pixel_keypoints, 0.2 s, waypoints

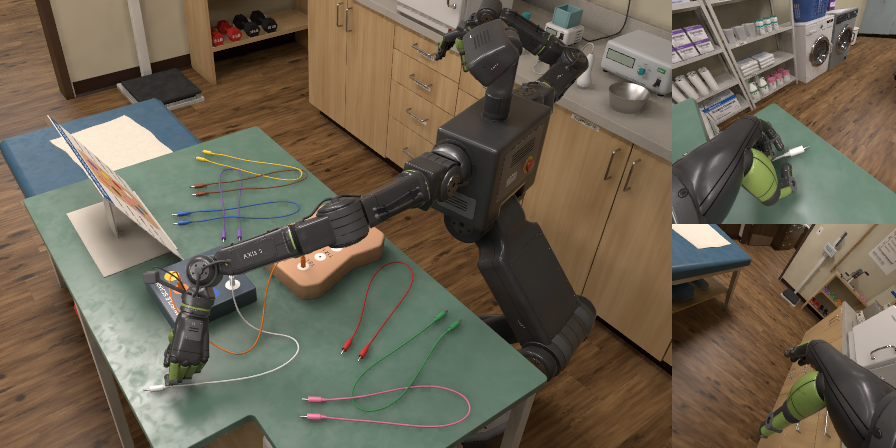R 376 -524 2125, -1 79 62, -65 -47 59, 96, tips 15 -12 123, 21 106 124, 4 106 125, -13 107 122, -28 104 102. L -341 303 1320, -45 75 48, -22 -61 76, 10, tips 18 -29 107, 18 -65 108, 6 -43 74, -10 -40 66, -22 -39 59. Base. Camera 1989, 1 -78 -62

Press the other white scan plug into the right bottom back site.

R618205500627267500601250500t500500500 L351670499331720500330738499t500500500i500500500m499500500r500500500l500500500 B500500500
